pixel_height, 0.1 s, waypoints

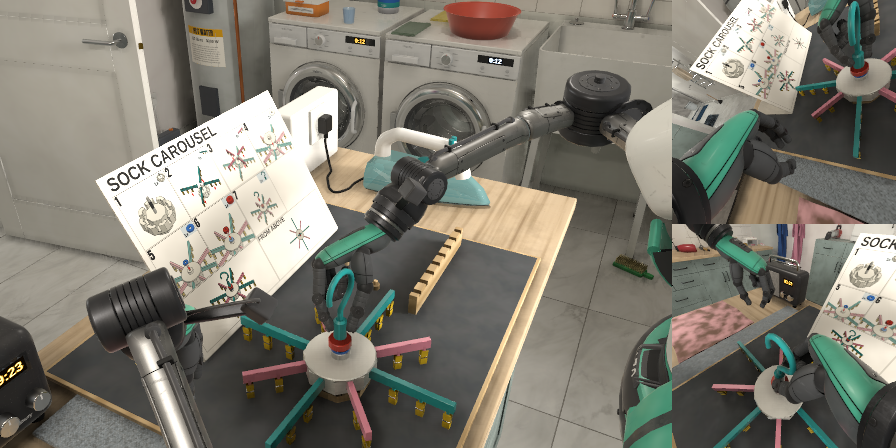R 6 534 629, -2 83 -56, -100 -1 2, 4, tips 16 33 125, 16 60 125, 7 45 63, -10 43 56, -22 42 51. L -169 515 500, 0 100 0, 18 0 -98, 24, tips 15 -27 124, 23 -67 125, 6 -66 126, -10 -40 66, -22 -39 60. Base. Camera 648, 0 52 86, 100 0 0

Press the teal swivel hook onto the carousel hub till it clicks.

R339318117500500500496t502520493i503481492m500500500r500500500l501499501 L187382132500500500499t500500500i500500500m500500500r500500500l500500500 B500500500
